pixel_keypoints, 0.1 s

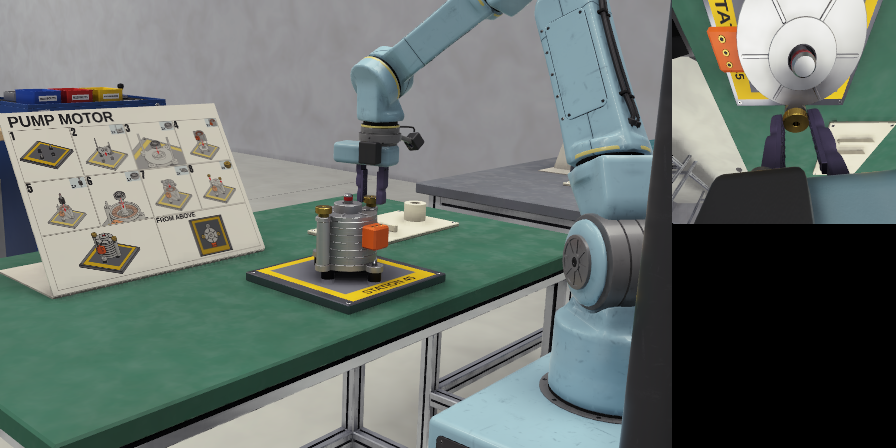R 70 -46 1287, -2 97 23, -86 -13 50, 24. Camera 382, 2 -97 -23

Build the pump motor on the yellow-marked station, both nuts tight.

R542350499548460499531455499
